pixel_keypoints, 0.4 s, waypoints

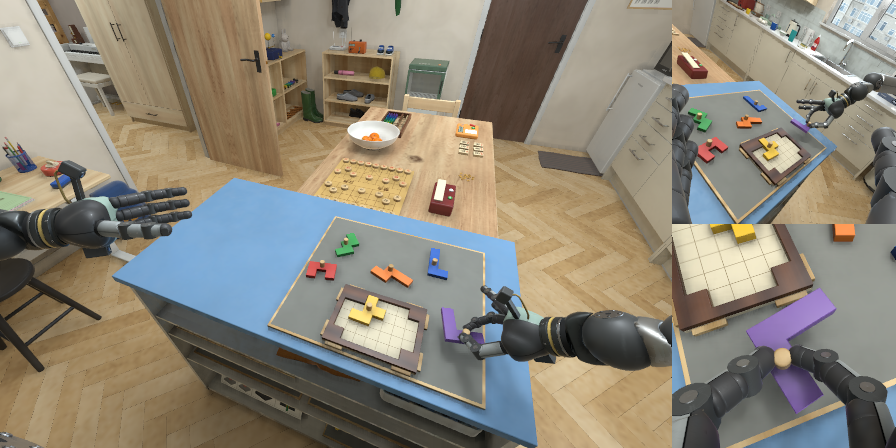R 272 221 591, -51 26 82, 62 -54 57, 7, tips 0 -15 144, 23 103 128, 0 10 146, -23 103 128. L -271 -15 476, 96 -13 26, 29 32 -90, 126, tips 0 76 145, 23 -74 147, 0 -74 147, -23 -74 147. Camera 1493, 0 -76 -65

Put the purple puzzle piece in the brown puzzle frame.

R669626548610657496609644494t500518491i500500500m500471483r500500500 L250499501
